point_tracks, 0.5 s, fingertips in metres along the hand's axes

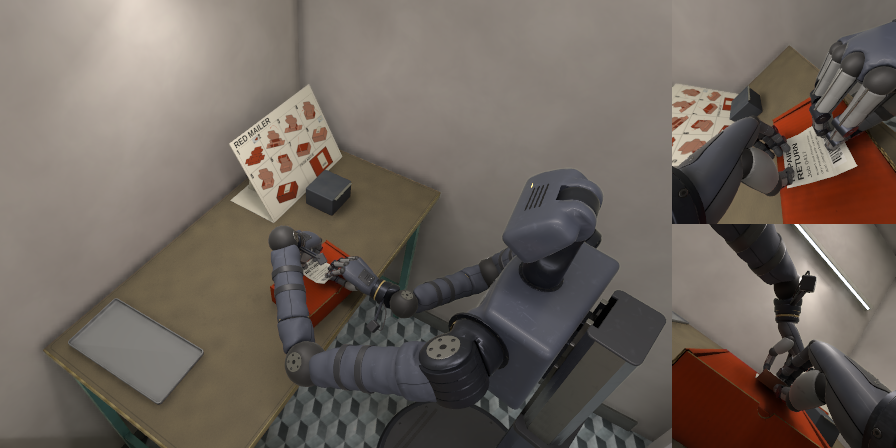R -14 142 1372, -68 3 73, -48 -78 -41, 0, tips 15 38 124, 21 50 125, 4 49 125, -12 46 121, -28 49 109. L -75 109 1421, -6 66 75, -51 63 -59, 23, tips 11 -29 123, 20 -65 124, 4 -67 125, -12 -69 122, -27 -70 109. Base. Camera 2019, 2 -69 -73
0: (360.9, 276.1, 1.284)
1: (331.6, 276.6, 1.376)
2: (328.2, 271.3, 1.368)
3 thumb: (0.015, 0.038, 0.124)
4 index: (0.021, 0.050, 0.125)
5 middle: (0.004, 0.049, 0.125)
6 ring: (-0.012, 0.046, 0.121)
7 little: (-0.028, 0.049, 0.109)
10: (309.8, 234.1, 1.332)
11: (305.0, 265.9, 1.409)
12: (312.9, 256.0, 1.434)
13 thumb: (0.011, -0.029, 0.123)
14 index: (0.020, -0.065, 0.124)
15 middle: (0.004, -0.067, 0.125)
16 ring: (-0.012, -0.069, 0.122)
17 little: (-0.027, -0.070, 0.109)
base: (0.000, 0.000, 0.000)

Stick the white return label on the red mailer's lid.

0: (359.8, 276.5, 1.288)
1: (330.7, 277.0, 1.380)
2: (327.3, 271.7, 1.372)
3 thumb: (0.015, 0.045, 0.122)
4 index: (0.020, 0.045, 0.124)
5 middle: (0.004, 0.047, 0.124)
10: (321.0, 245.1, 1.323)
11: (316.3, 276.5, 1.400)
12: (323.4, 267.4, 1.423)
13 thumb: (0.015, -0.031, 0.124)
14 index: (0.021, -0.064, 0.125)
15 middle: (0.004, -0.066, 0.124)
16 ring: (-0.012, -0.062, 0.122)
17 little: (-0.027, -0.063, 0.109)
